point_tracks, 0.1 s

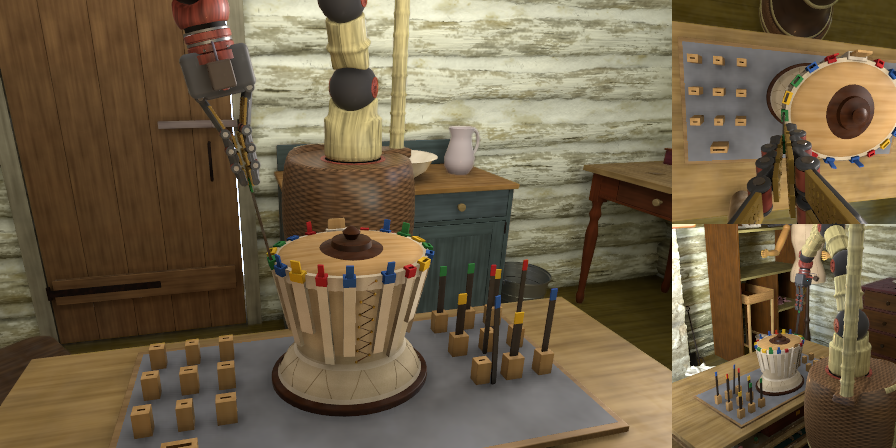R -136 -78 699, 20 91 37, 92 -30 24, 2. Base. Camera 551, 0 -95 -32
0: (222.9, 91.7, 0.654)
1: (238.6, 173.6, 0.697)
2: (252.5, 169.7, 0.702)
base: (0.000, 0.000, 0.000)

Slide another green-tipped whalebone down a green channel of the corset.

0: (228.8, 112.4, 0.666)
1: (244.5, 191.6, 0.708)
2: (257.1, 188.0, 0.713)
